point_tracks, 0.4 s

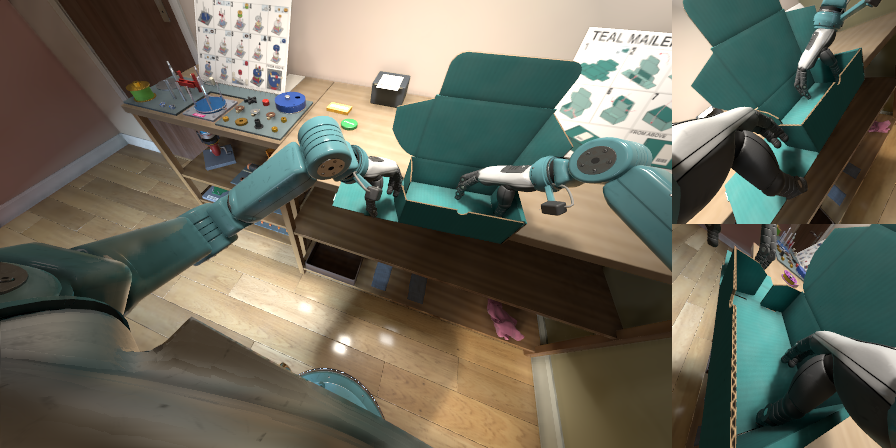R 339 -45 543, 0 58 82, -57 -67 47, 78, tips 15 0 125, 21 91 126, 5 95 125. L 108 -51 502, 23 63 74, -66 66 -35, 59, tips 15 -9 124, 21 -83 125, 4 -84 125. Base. Camera 1230, 0 -58 -81
0: (506.0, 165.8, 0.445)
1: (493.3, 218.1, 0.520)
2: (458.3, 192.3, 0.566)
3: (0.015, 0.000, 0.125)
4: (0.021, 0.091, 0.126)
5: (0.005, 0.095, 0.125)
10: (378.4, 154.7, 0.412)
11: (372.4, 211.9, 0.488)
12: (393.2, 189.6, 0.516)
13: (0.015, -0.009, 0.124)
14: (0.021, -0.083, 0.125)
15: (0.004, -0.084, 0.125)
base: (0.000, 0.000, 0.000)

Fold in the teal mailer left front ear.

0: (504.1, 172.4, 0.457)
1: (489.0, 220.8, 0.534)
2: (460.1, 199.2, 0.574)
3: (0.015, 0.004, 0.125)
4: (0.021, 0.091, 0.125)
5: (0.004, 0.092, 0.125)
10: (426.7, 157.5, 0.397)
11: (404.8, 217.3, 0.467)
12: (421.8, 196.0, 0.506)
14: (0.021, -0.085, 0.126)
15: (0.004, -0.085, 0.125)
